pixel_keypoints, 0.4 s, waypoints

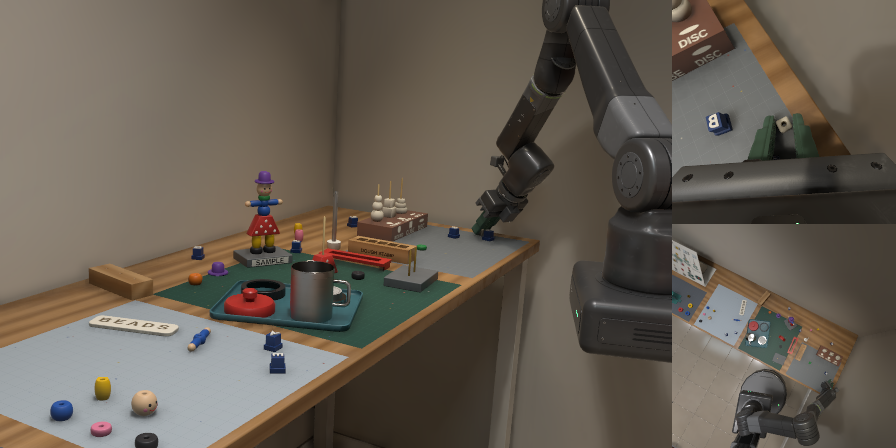R 350 9 1950, -38 62 69, 84 -9 54, 20. Base. Camera 458, 4 -97 -23

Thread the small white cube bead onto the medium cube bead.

R669457500638505501649503499
